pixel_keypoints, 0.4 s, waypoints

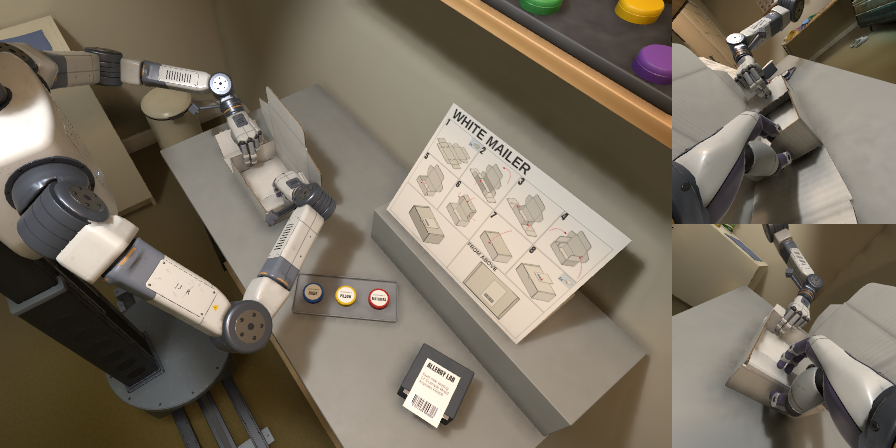R -138 -67 1171, -15 33 93, -48 -85 22, 35, tips 15 20 124, 24 69 125, 6 69 125, -9 41 63, -22 39 57. L -265 -195 1305, 13 76 64, -53 -49 69, 0, tips 17 -44 124, 24 -57 125, 8 -57 127, -11 -43 56, -22 -42 51. Base. Camera 997, 0 -57 -82

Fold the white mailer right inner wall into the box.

R450432505452472504445452504t500502500i500499500m500501501r500500502l501500501 L402350503411402502414406502t499488495i499507498m498511495r500500500l501501500 B500500500
